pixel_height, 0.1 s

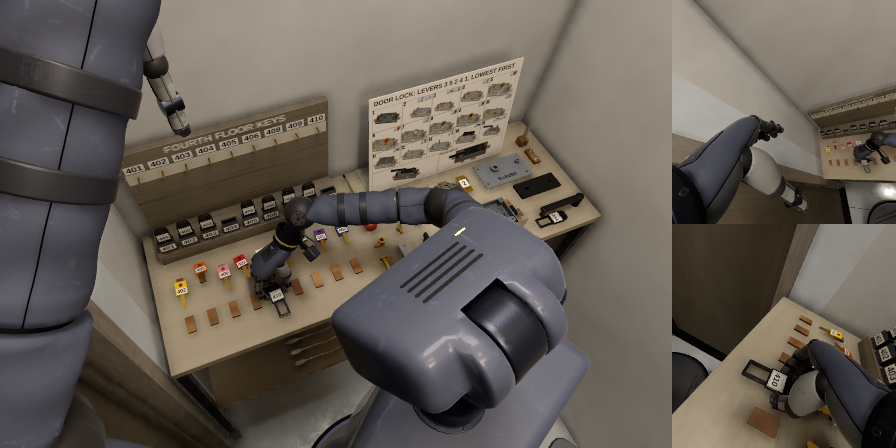R -134 1046 488, 12 97 -23, -90 1 -43, 18, tips 15 24 125, 15 71 125, 6 43 74, -10 40 66, -21 39 60. L -175 300 339, 0 100 0, 73 0 -69, 96, tips 15 12 123, 21 -106 124, 4 -106 125, -13 -107 122, -28 -104 102. Base. Camera 1061, 1 84 55, 100 -1 0

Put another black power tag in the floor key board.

R275291015500500500483t500505500i500495500m500500500r500500500l500500500 L139090762 B500500500
